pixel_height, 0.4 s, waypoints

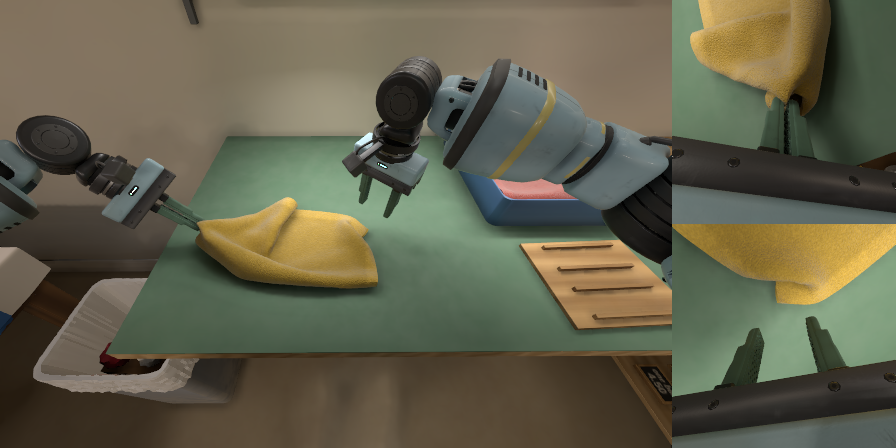R 78 335 355, -8 99 6, -80 -10 58, 46. L -269 355 326, 64 77 0, -54 44 -72, 3. Base. Head 0 48. Camera 414, 0 74 67, 100 0 0

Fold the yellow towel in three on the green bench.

R373207071498476498500 L195221058500500500501 B500500500
